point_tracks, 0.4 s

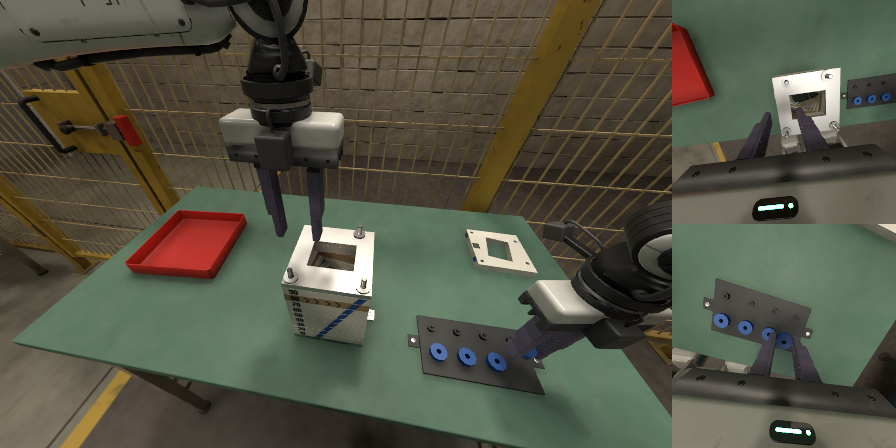R 321 211 377, 0 76 65, 100 1 -1, 29. L -58 8 351, 0 76 65, 99 10 -12, 47. Base. Head 1 41. Camera 472, 0 -76 -65
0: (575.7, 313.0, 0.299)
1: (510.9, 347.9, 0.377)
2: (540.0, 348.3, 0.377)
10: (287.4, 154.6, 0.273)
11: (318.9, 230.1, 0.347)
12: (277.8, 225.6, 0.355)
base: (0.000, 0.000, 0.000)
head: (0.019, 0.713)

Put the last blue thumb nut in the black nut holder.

0: (573.3, 335.4, 0.319)
1: (508.4, 362.7, 0.399)
2: (544.0, 366.2, 0.395)
10: (287.1, 154.7, 0.272)
11: (318.6, 230.2, 0.347)
12: (277.5, 225.7, 0.355)
